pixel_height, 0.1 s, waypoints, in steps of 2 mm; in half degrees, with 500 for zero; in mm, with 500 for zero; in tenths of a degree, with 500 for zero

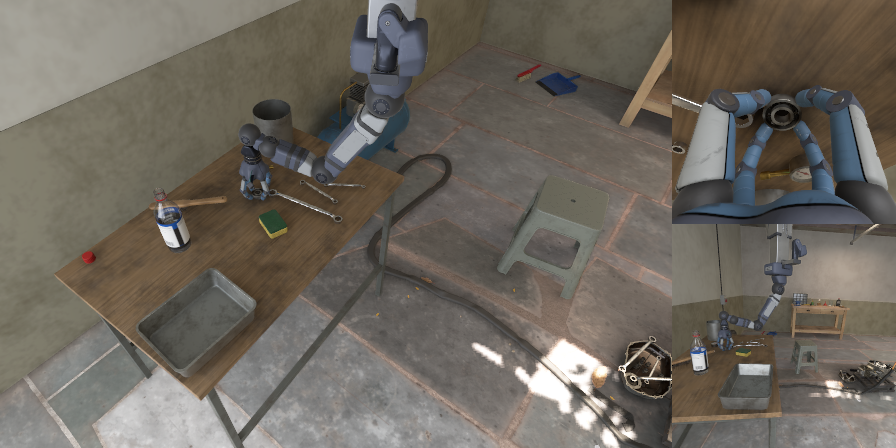R -288 1095 1173, -4 100 0, -71 -2 70, 44, tips 0 -32 148, 30 0 147, 0 28 147, -32 0 146. Base. Camera 1892, 0 73 68, 100 0 0

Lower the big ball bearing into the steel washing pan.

R256191396502500503482t500512495i485500494m500484493r515500495 B500500500
